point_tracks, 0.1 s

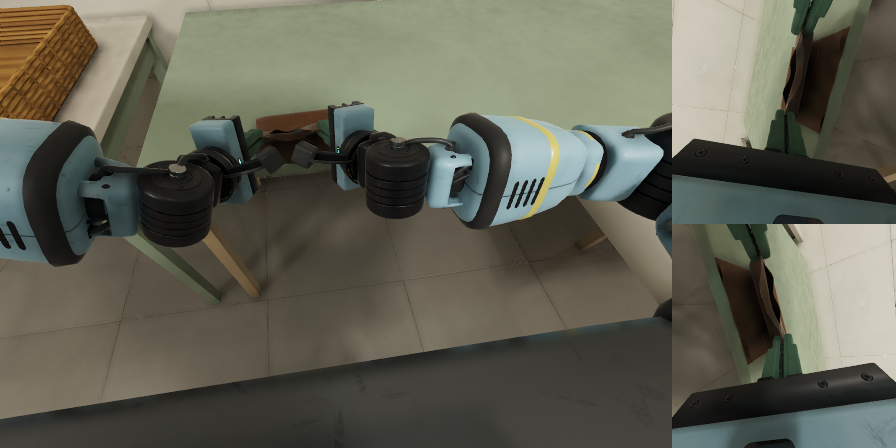R -19 -162 468, -42 -53 74, -5 -80 -60, 2. L -135 -143 459, 16 -59 79, 6 81 59, 2. Base. Head -8 58. Camera 1181, 0 -53 -85
0: (357.7, 151.7, 0.379)
1: (324.5, 134.4, 0.474)
2: (323.6, 121.2, 0.461)
10: (218.1, 167.9, 0.364)
11: (255.7, 143.6, 0.465)
12: (252.6, 130.4, 0.452)
base: (0.000, 0.000, 0.000)
head: (-0.140, 1.014)

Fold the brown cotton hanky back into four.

0: (356.3, 129.1, 0.367)
1: (323.1, 120.6, 0.466)
2: (322.1, 108.0, 0.455)
10: (212.0, 144.1, 0.352)
11: (253.1, 130.1, 0.457)
12: (250.1, 116.5, 0.446)
head: (-0.139, 1.012)
